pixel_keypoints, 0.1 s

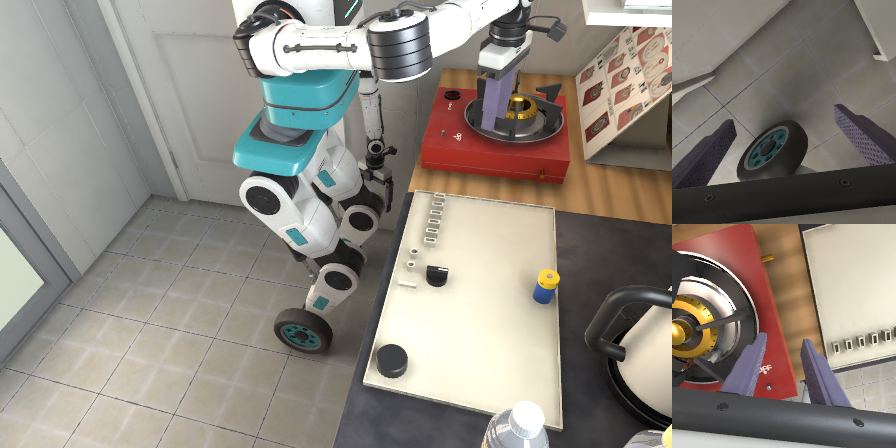R 333 -223 1002, 9 72 69, -64 58 -51, 45. L 147 -88 1838, 4 75 66, 70 45 -56, 128. Base. Camera 1512, -8 -72 -69

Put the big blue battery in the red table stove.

R671287465668357469654380467 L537426500 B500500500
